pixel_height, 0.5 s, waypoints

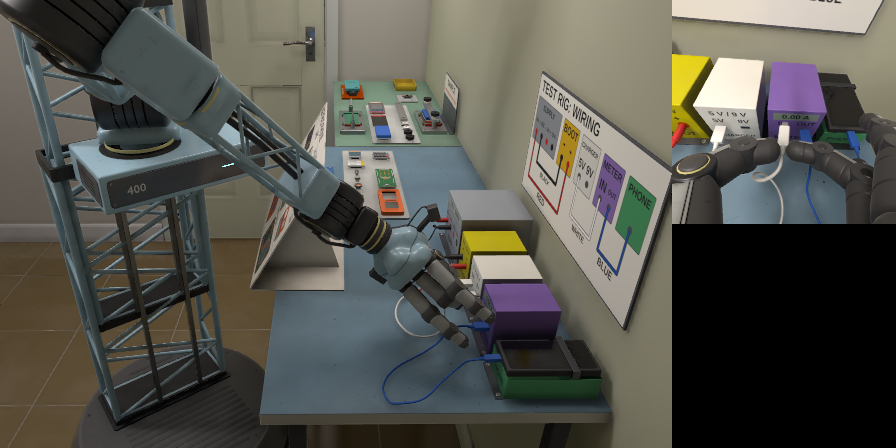R 220 586 805, 81 58 -3, -1 -4 -100, 5, tips 0 -16 158, 30 94 176, 0 13 160, -30 95 176. Base. Camera 683, 0 49 87, 100 -1 0

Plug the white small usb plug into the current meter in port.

R461310057500500500495t500504497i500500500m500494497r500500500 B500500500
